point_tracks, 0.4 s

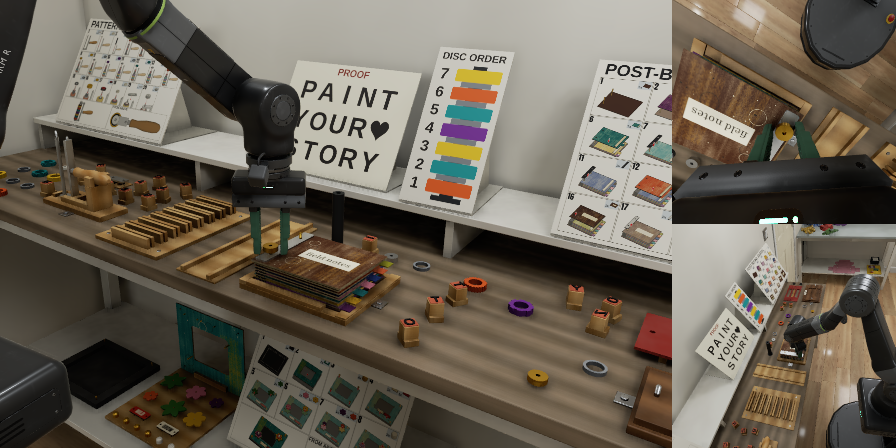R -105 35 975, -2 93 37, -100 -2 -2, 31. Base. Camera 462, 2 -93 -37
0: (268.5, 173.1, 0.930)
1: (285.8, 244.8, 0.975)
2: (253.8, 244.4, 0.974)
base: (0.000, 0.000, 0.000)

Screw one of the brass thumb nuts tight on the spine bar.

0: (268.2, 172.7, 0.930)
1: (279.8, 239.2, 0.994)
2: (259.2, 249.5, 0.955)
